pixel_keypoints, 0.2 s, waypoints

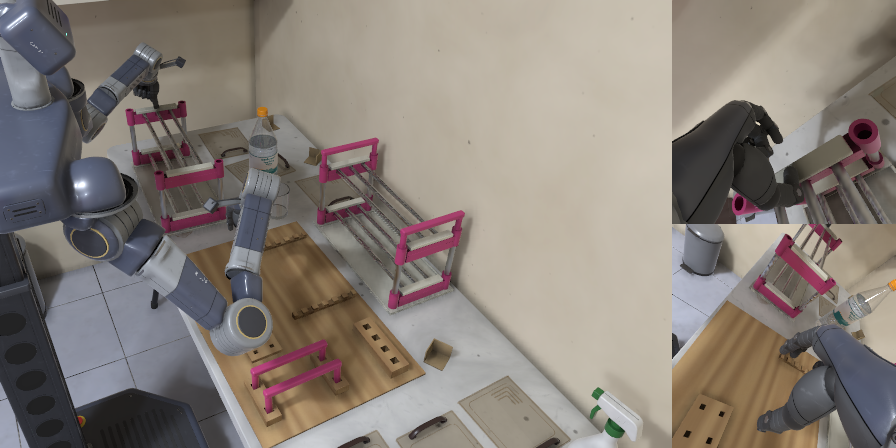R -230 28 1430, -5 79 61, -45 -56 70, 82, tips 15 -2 125, 23 94 127, 6 97 125, -10 40 66, -22 39 59. L -602 -392 1970, -5 80 60, 44 56 -70, 19, tips 18 -22 109, 17 -69 108, 6 -44 74, -10 -40 66, -21 -39 59. Base. Camera 1868, 6 -79 -61

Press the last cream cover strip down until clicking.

R409472487417549491405517485t500509499i500496499m500488500r500500498l500500499 L315262493322318492319309496t501503502i500500500m500500500r500500500l500500499 B500500500
